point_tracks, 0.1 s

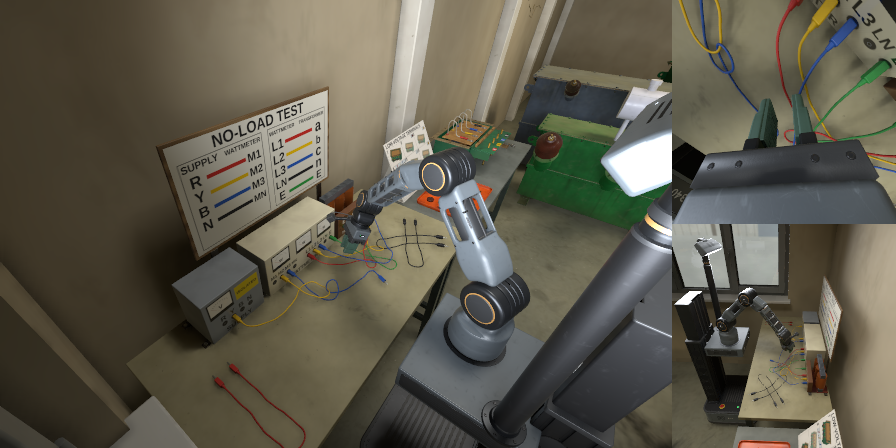R 41 81 1136, -37 80 47, -25 -57 78, 22. Base. Camera 872, 2 -78 -62
0: (360.6, 218.5, 1.079)
1: (348.5, 250.0, 1.120)
2: (345.2, 242.5, 1.152)
base: (0.000, 0.000, 0.000)

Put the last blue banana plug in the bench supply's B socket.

0: (363.7, 218.2, 1.083)
1: (355.8, 251.8, 1.115)
2: (349.0, 245.3, 1.144)
